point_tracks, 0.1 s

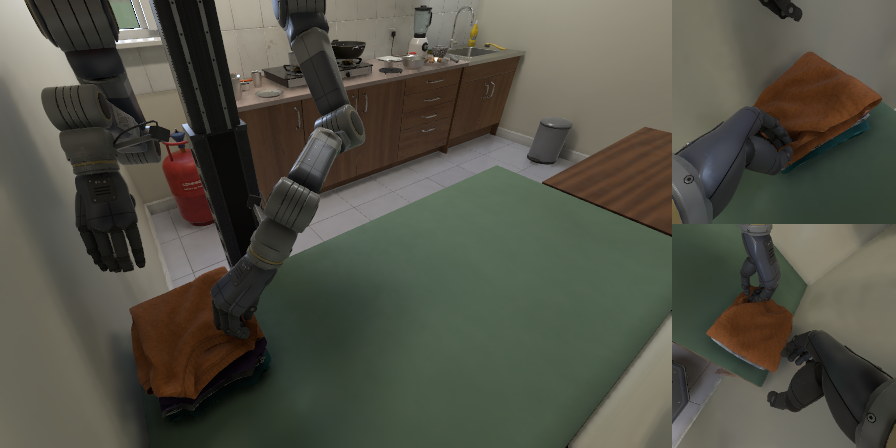R -363 43 548, -17 75 64, 51 62 -59, 59, tips 15 10 124, 21 84 125, 4 85 125, -12 85 122, -27 87 109. L -165 167 553, 2 79 62, 83 -36 43, 1, tips 16 -42 121, 21 -58 124, 4 -59 124, -12 -57 122, -27 -59 109. Base. Camera 1354, -2 -79 -61
0: (112.3, 192.3, 0.471)
1: (129.9, 232.5, 0.572)
2: (135.1, 262.3, 0.525)
3: (0.015, 0.010, 0.124)
4: (0.021, 0.084, 0.125)
5: (0.004, 0.085, 0.125)
6: (-0.012, 0.085, 0.122)
7: (-0.027, 0.087, 0.109)
10: (228.2, 269.3, 0.479)
11: (249.3, 312.7, 0.557)
12: (238.2, 318.3, 0.548)
13: (0.016, -0.042, 0.121)
14: (0.021, -0.058, 0.124)
15: (0.004, -0.059, 0.124)
16: (-0.012, -0.057, 0.122)
17: (-0.027, -0.059, 0.109)
base: (0.000, 0.000, 0.000)

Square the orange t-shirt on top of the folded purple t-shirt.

0: (112.4, 192.3, 0.471)
1: (130.0, 232.5, 0.572)
2: (135.2, 262.3, 0.525)
4: (0.021, 0.083, 0.125)
6: (-0.012, 0.084, 0.122)
10: (227.2, 270.1, 0.479)
11: (248.3, 313.6, 0.557)
12: (237.6, 318.9, 0.548)
13: (0.017, -0.051, 0.117)
14: (0.020, -0.051, 0.122)
15: (0.004, -0.056, 0.123)
17: (-0.027, -0.058, 0.109)
